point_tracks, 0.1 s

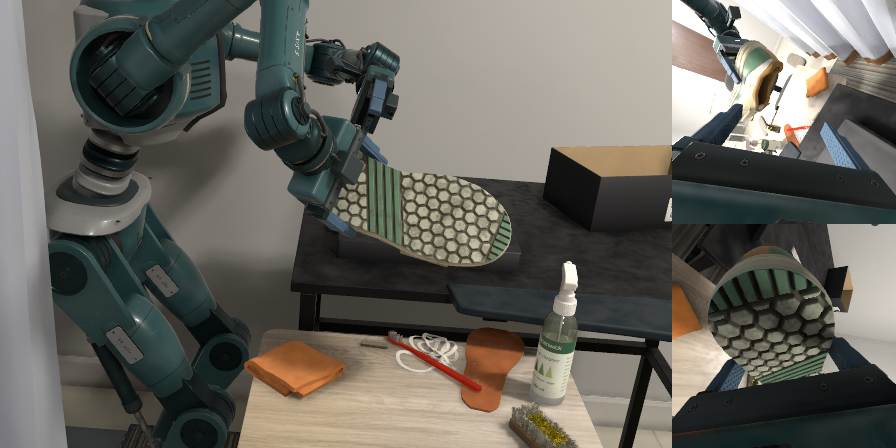R 36 -40 1102, 51 39 77, 40 -90 19, 98. L 47 -149 1345, -16 71 -68, -27 64 72, 110. Camera 662, 7 -92 -38
0: (315.3, 153.3, 1.010)
1: (344.2, 232.3, 1.090)
2: (378.2, 155.6, 1.113)
10: (372.3, 90.7, 1.427)
11: (352.3, 160.6, 1.392)
12: (375.2, 104.9, 1.298)

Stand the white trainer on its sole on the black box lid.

0: (307.8, 151.3, 1.032)
1: (342.2, 215.5, 1.125)
2: (373.1, 144.6, 1.128)
10: (375.4, 103.7, 1.428)
11: (355.3, 168.5, 1.372)
12: (381.5, 105.9, 1.294)
